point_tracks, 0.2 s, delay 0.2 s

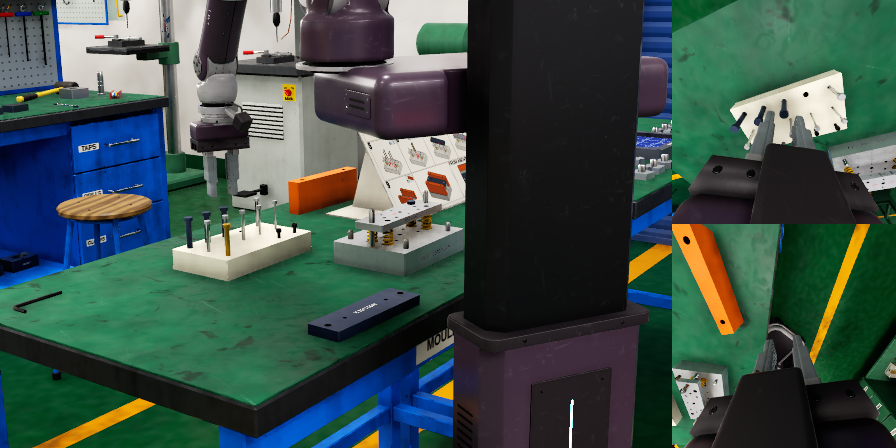R 496 -152 1814, 1 97 25, 96 5 -26, 26. L -205 -64 1739, 2 97 25, 91 -12 39, 28. Base. Camera 487, -2 -97 -25
0: (602.8, 77.7, 1.784)
1: (586.7, 141.6, 1.820)
2: (611.9, 142.4, 1.808)
10: (217.9, 121.4, 1.710)
11: (233.9, 186.3, 1.749)
12: (208.6, 189.1, 1.730)
base: (0.000, 0.000, 0.000)

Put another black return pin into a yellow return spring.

0: (602.8, 77.8, 1.784)
1: (586.7, 141.7, 1.820)
2: (611.9, 142.5, 1.808)
10: (219.9, 135.8, 1.715)
11: (235.2, 200.3, 1.754)
12: (209.9, 203.0, 1.735)
